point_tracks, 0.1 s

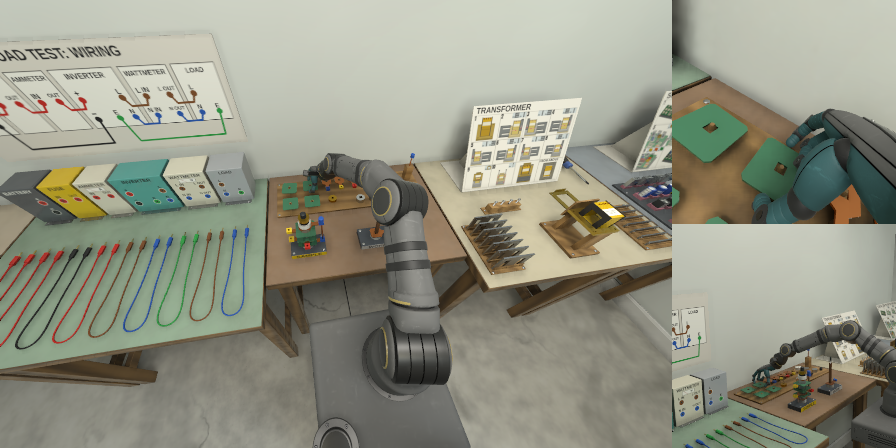R -104 -151 877, -39 62 68, -18 -77 61, 39, tips 13 4 97, 13 75 98, 5 36 62. Base. Head -10 52. Camera 613, 0 -61 -79
0: (318.8, 159.5, 0.795)
1: (309.3, 189.6, 0.859)
2: (307.6, 179.6, 0.895)
3: (0.013, 0.004, 0.097)
4: (0.013, 0.075, 0.098)
5: (0.005, 0.036, 0.062)
base: (0.000, 0.000, 0.000)
head: (-0.173, 0.909)

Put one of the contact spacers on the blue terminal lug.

0: (318.8, 157.0, 0.787)
1: (309.2, 187.6, 0.851)
2: (307.5, 177.5, 0.886)
3: (0.013, 0.005, 0.097)
4: (0.013, 0.074, 0.097)
